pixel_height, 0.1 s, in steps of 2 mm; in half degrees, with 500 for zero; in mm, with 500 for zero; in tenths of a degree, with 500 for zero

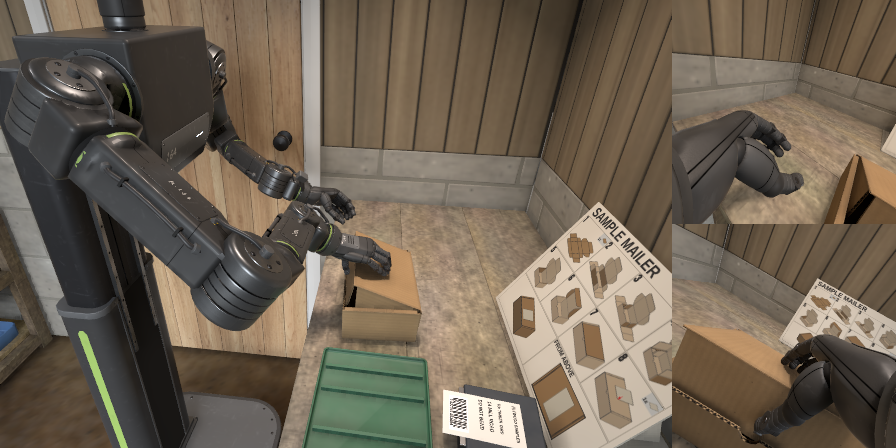R 74 516 744, 28 92 26, 96 -27 -4, 70, tips 13 -3 105, 18 78 106, 4 81 105, -10 82 102, -23 77 91. L 35 497 941, 66 62 -43, -59 6 -80, 30, tips 13 -18 105, 17 -61 106, 3 -60 105, -11 -61 102, -23 -63 91. Base. Camera 1440, 1 48 88, 100 -2 0

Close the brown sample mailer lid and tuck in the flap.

R365267461500500501485t500507501i500499500m500496500r500497501l500500500 L345216471500500500501t500500500i500500500m500500500r500500500 B500500500
